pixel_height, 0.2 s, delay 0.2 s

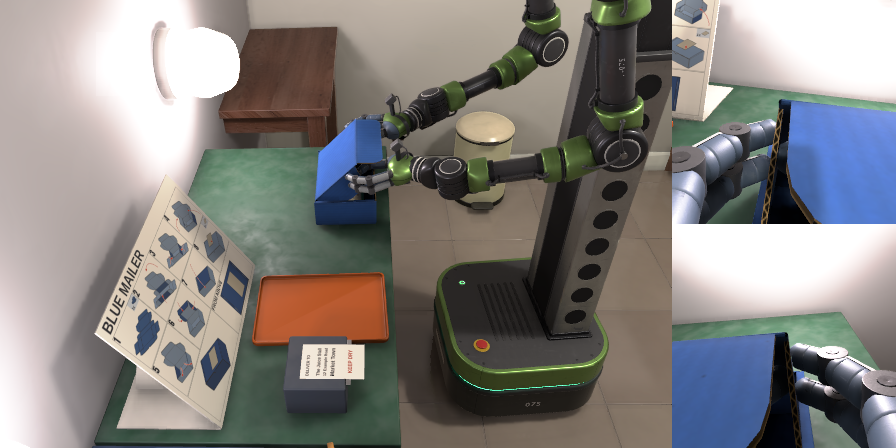R 5 819 1365, -99 15 0, 0 0 100, 0, tips 0 -3 141, 12 11 147, -12 13 145. L 3 822 1165, -99 14 -3, -3 0 100, 0, tips 0 3 140, 12 -11 147, -12 -13 144. Base. Camera 953, -3 64 77, 100 5 0

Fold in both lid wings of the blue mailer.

R352133126500498506500t500510495i500485495m500494498 L353179126500503506500t500491496i500512496m500507498 B500500500
